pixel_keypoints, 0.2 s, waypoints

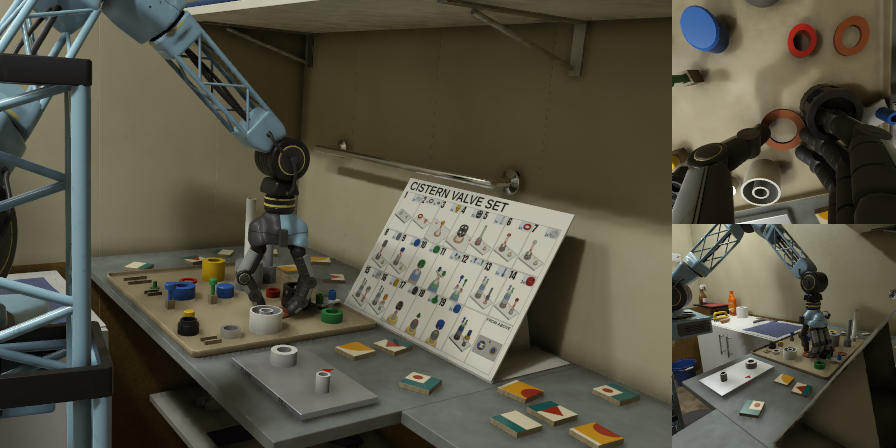R -118 148 1378, -6 98 19, 97 2 24, 38, tips 0 -30 175, 30 39 178, 0 31 178, -30 28 177. Base. Camera 447, 6 -98 -19

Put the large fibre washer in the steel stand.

R442512496429603497450602495t500503499i500495499m500497499r500499500 B500500500
